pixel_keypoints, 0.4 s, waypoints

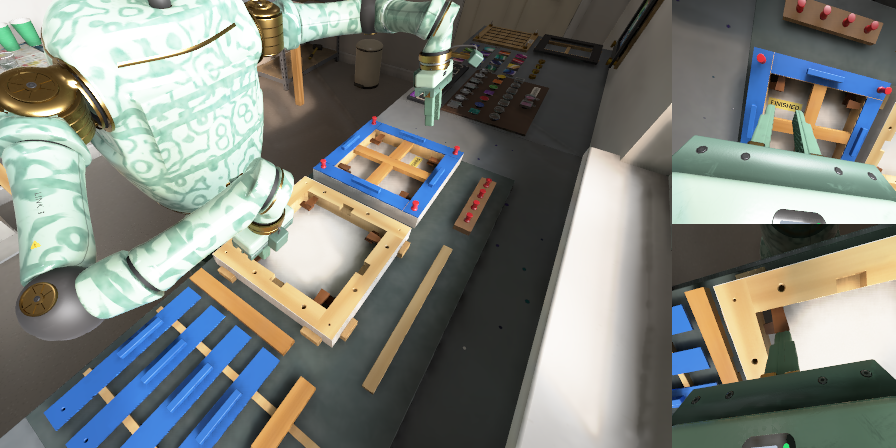R -150 58 624, -20 54 82, 58 -61 54, 0. L 244 -269 762, 17 73 66, -57 62 -54, 26. Base. Camera 562, 1 -65 -76

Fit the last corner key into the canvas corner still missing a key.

R430495497425545499432535499 L596263500590345500597334500 B500500500
